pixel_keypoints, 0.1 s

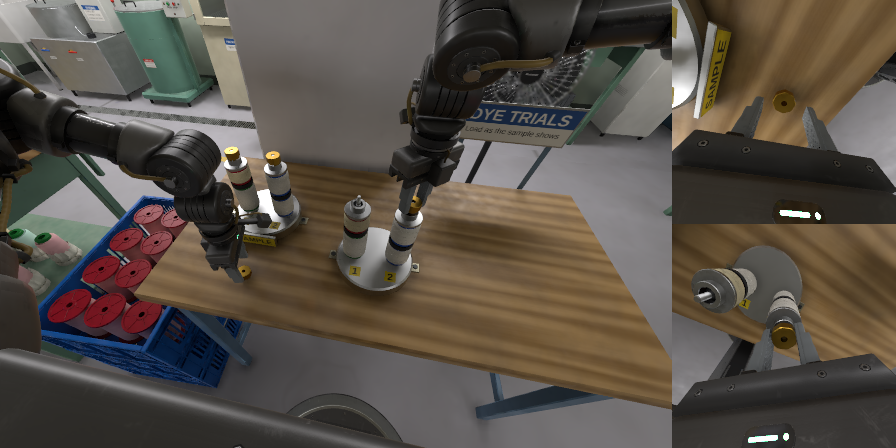R 147 -40 487, 0 66 75, 88 -36 32, 30. L -226 99 598, 0 66 75, 8 75 -66, 56. Base. Head 11 49. Camera 559, 0 -66 -75

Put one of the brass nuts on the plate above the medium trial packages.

R593386498571468515581468483 L387513499 B500500500
